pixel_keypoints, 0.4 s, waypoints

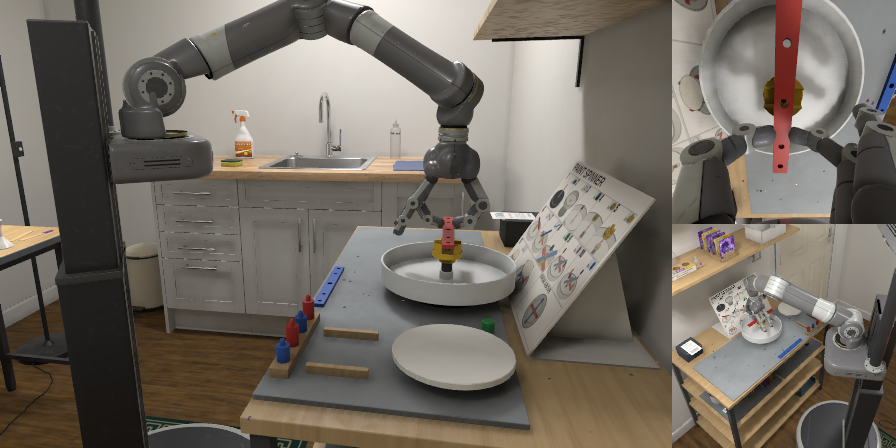R 233 5 1057, -1 97 24, -98 -6 20, 14, tips 0 -22 158, 30 98 176, 0 16 160, -30 103 174. Base. Camera 416, -2 -97 -25

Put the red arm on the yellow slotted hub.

R613423501614508503604507500t500516491i500500500m500475484r500506496 B500500500
